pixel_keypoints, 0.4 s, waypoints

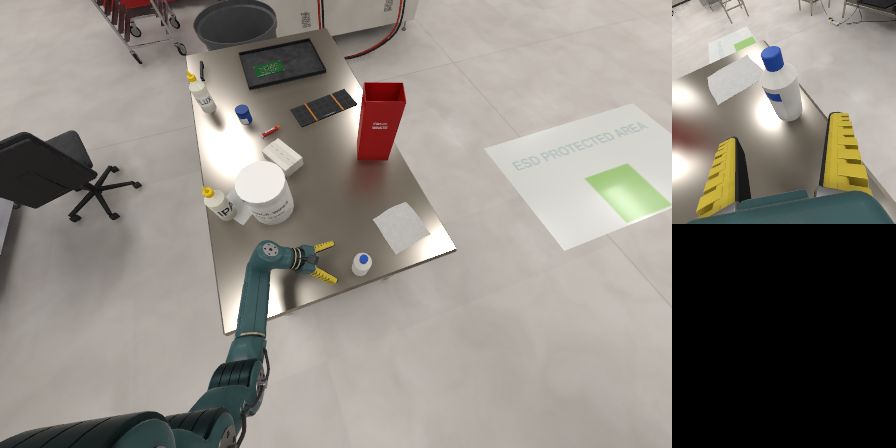R -6 128 749, 80 17 57, 8 92 -39, 92. Base. Camera 827, 0 -40 -92

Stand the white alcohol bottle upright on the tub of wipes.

R496555549521537543525584545
